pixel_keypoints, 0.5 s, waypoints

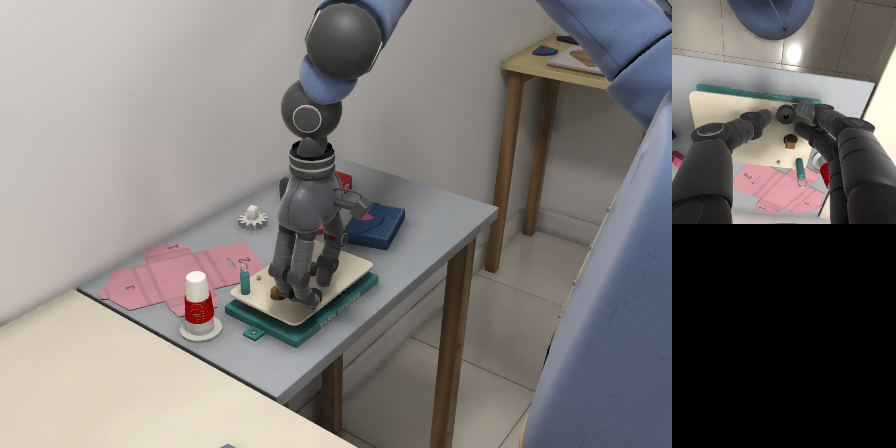R -32 85 1037, -1 87 49, -54 41 -74, 29, tips 0 -26 176, 15 25 178, -15 25 178. Camera 653, 1 -87 -49

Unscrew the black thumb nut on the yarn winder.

R477485502496592488459596516t500501500i500500500m500500500
